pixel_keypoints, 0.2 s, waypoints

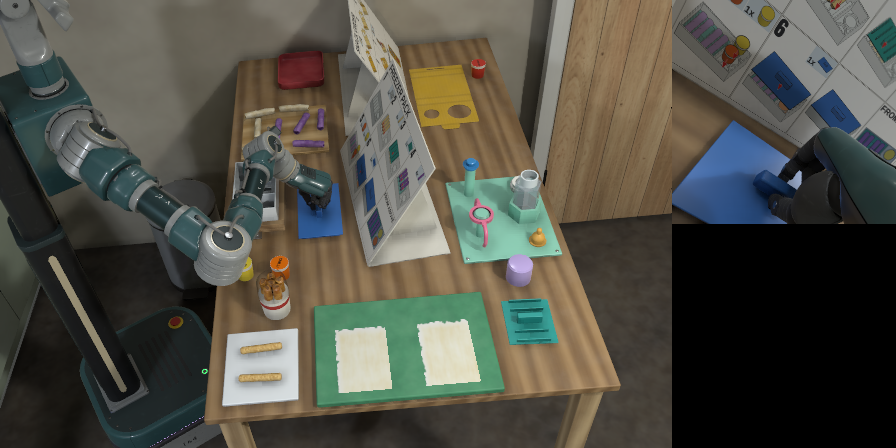R -43 -47 1707, 8 70 71, 100 -9 -3, 2, tips 15 35 124, 16 59 126, 6 45 62, -10 43 56, -22 42 51. Base. Camera 1995, -8 -70 -71

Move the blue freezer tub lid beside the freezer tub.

R477415500475471500487469500t500497500i500503500m500500500r500500500l501500500
